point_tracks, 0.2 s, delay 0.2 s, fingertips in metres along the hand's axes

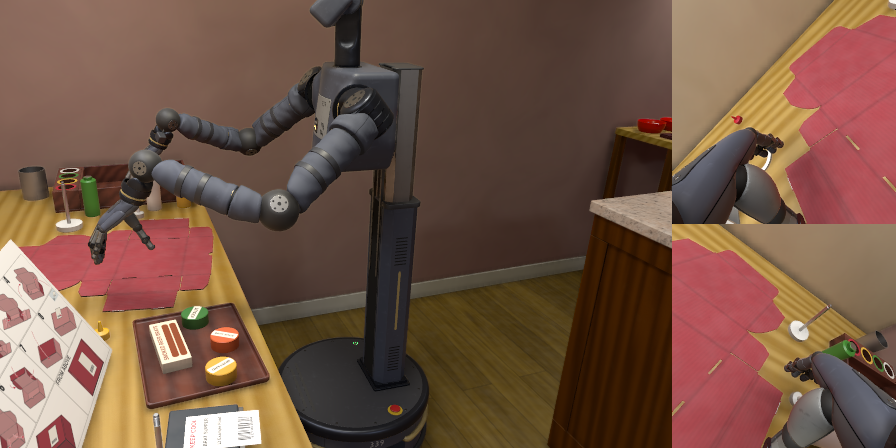R -583 -113 1778, 15 91 40, -97 20 -10, 96, tips 15 -12 123, 21 106 124, 4 106 125, -13 107 122, -28 104 102. L -500 63 1341, 15 91 40, 97 -20 10, 96, tips 15 12 123, 21 -106 124, 4 -106 125, -13 -107 122, -28 -104 102. Base. Camera 1480, 2 -93 -37
0: (138.9, 150.5, 1.730)
1: (168.2, 183.4, 1.784)
2: (131.1, 190.6, 1.772)
3 thumb: (0.015, -0.012, 0.123)
4 index: (0.021, 0.106, 0.124)
5 middle: (0.004, 0.106, 0.125)
6 ring: (-0.013, 0.107, 0.122)
7 little: (-0.028, 0.104, 0.102)
10: (108.9, 203.0, 1.293)
11: (149.0, 244.5, 1.347)
12: (99.5, 254.7, 1.335)
13 thumb: (0.015, 0.012, 0.123)
14 index: (0.021, -0.106, 0.124)
15 middle: (0.004, -0.106, 0.125)
16 ring: (-0.013, -0.107, 0.122)
17 little: (-0.028, -0.104, 0.102)
base: (0.000, 0.000, 0.000)

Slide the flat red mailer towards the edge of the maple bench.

0: (138.1, 155.1, 1.735)
1: (167.4, 187.8, 1.788)
2: (130.3, 195.0, 1.776)
10: (107.2, 213.1, 1.301)
11: (147.1, 253.9, 1.355)
12: (97.9, 264.1, 1.343)
